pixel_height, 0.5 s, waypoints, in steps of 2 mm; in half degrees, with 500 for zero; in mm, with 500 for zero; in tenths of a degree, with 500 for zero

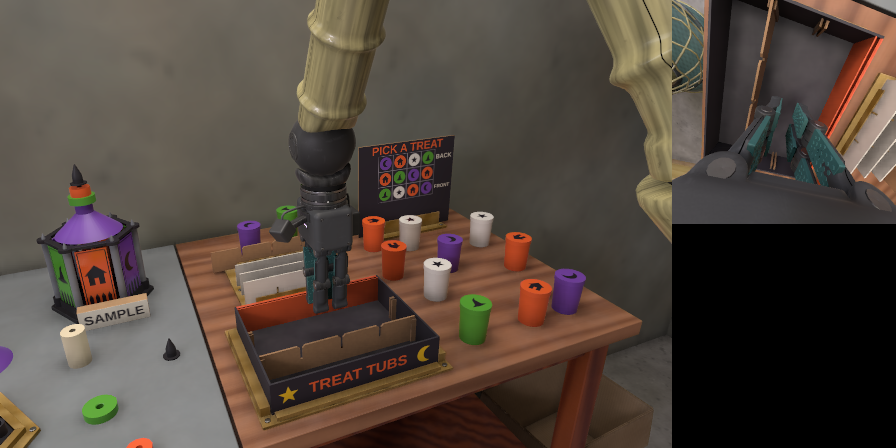R -20 407 669, 0 100 -1, -39 1 92, 18. Base. Camera 1302, -1 40 92, 100 1 0

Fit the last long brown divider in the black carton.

R286238452500500500500 B500500500
